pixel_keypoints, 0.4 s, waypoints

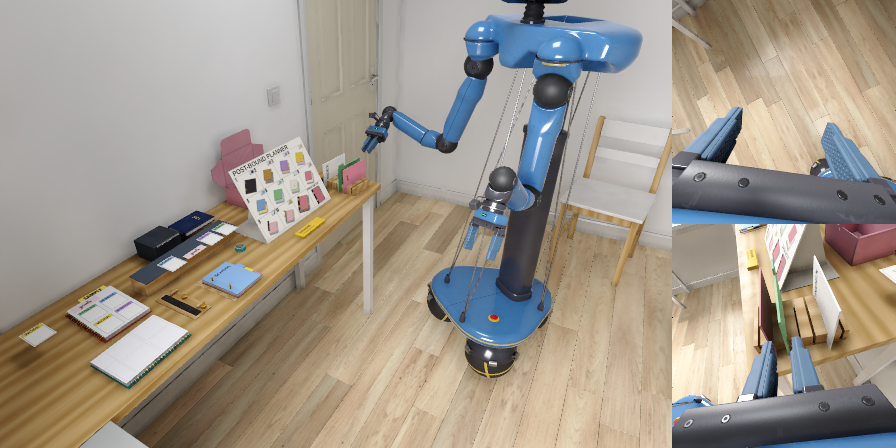R 144 -349 2104, -52 81 -28, -77 -30 56, 20. L 433 80 1356, -26 95 16, -36 -25 90, 94. Base. Camera 919, -4 -86 -51

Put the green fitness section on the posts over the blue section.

R535377489 B500500500
